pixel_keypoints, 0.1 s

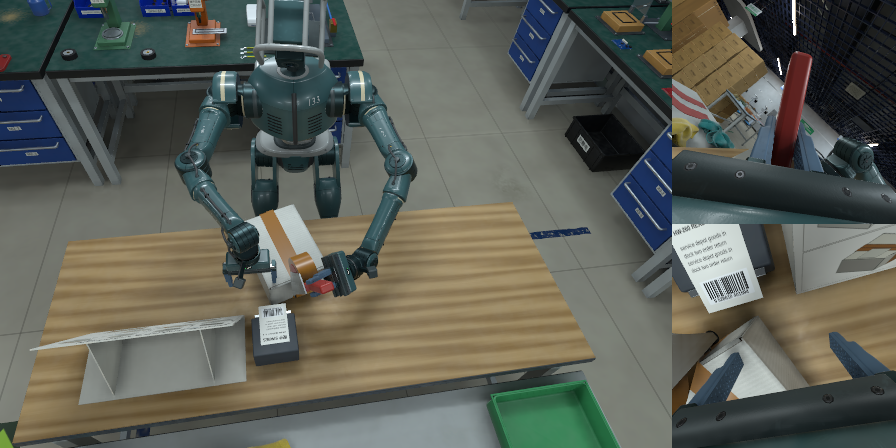R -236 158 1194, -5 60 80, -99 7 -12, 110. L -55 156 1048, -65 26 -71, -33 -94 -5, 22. Base. Camera 1167, 5 -61 -79

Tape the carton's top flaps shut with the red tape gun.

R412550504441580504392586502 L507566502474585503477596502
